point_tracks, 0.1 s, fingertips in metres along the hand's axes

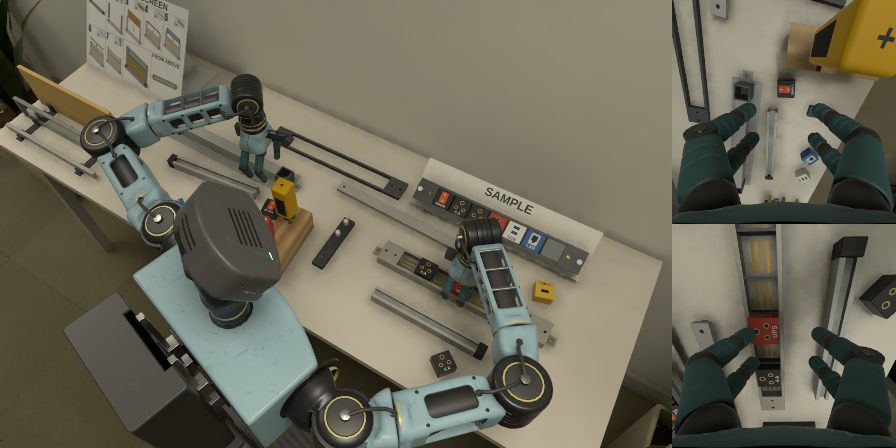R 284 141 1194, 3 54 84, -54 72 -44, 57, tips 19 -37 131, 19 37 131, -19 37 131, -19 -37 131. L -175 -144 1266, 4 54 84, -35 79 -50, 58, tips 19 37 131, 19 -37 131, -19 -37 131, -19 36 131. Base. Camera 1902, -3 -54 -84
0: (469.4, 259.6, 1.093)
1: (466.9, 272.3, 1.211)
2: (452.2, 298.4, 1.176)
3 thumb: (0.019, -0.037, 0.131)
4 index: (0.019, 0.037, 0.131)
5 middle: (-0.019, 0.037, 0.131)
6 ring: (-0.019, -0.037, 0.131)
10: (254.1, 128.8, 1.166)
11: (255.5, 175.3, 1.247)
12: (269.1, 151.6, 1.286)
13 thumb: (0.019, 0.037, 0.131)
14 index: (0.019, -0.037, 0.131)
15 middle: (-0.019, -0.037, 0.131)
16 ring: (-0.019, 0.036, 0.131)
base: (0.000, 0.000, 0.000)

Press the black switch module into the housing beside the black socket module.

0: (469.5, 259.6, 1.093)
1: (467.0, 272.3, 1.211)
2: (452.3, 298.4, 1.177)
3 thumb: (0.019, -0.036, 0.131)
10: (256.8, 148.5, 1.221)
11: (257.5, 192.1, 1.301)
12: (270.4, 169.0, 1.341)
